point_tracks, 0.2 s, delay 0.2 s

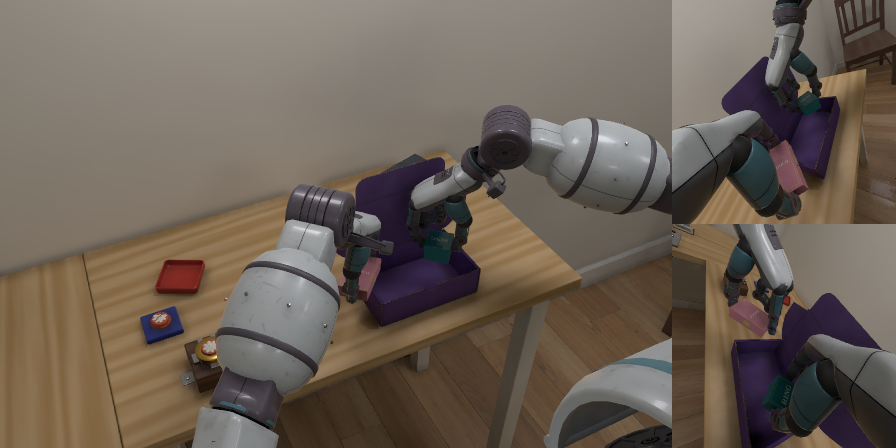R 193 33 1207, 13 79 61, -94 -10 33, 28, tips 21 24 153, 22 89 154, 9 56 79. L 43 91 1129, 3 77 64, -33 61 -72, 55, tips 21 -12 153, 21 -120 156, 9 -55 79. Base. Camera 1716, -3 -77 -64
0: (434.7, 188.4, 1.135)
1: (449.5, 241.6, 1.199)
2: (424.5, 238.9, 1.215)
3: (0.021, 0.024, 0.153)
4: (0.022, 0.089, 0.154)
5: (0.009, 0.056, 0.079)
10: (358.9, 222.1, 1.052)
11: (352.5, 288.7, 1.102)
12: (365.3, 260.3, 1.155)
13: (0.021, -0.012, 0.153)
14: (0.021, -0.120, 0.156)
15: (0.009, -0.055, 0.079)
base: (0.000, 0.000, 0.000)

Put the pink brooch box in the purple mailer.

0: (433.5, 196.9, 1.148)
1: (444.4, 248.6, 1.215)
2: (427.4, 246.7, 1.226)
3: (0.022, 0.037, 0.151)
4: (0.024, 0.074, 0.152)
10: (358.8, 222.1, 1.052)
11: (353.8, 285.7, 1.107)
12: (364.0, 263.0, 1.150)
13: (0.021, -0.025, 0.153)
14: (0.022, -0.108, 0.158)
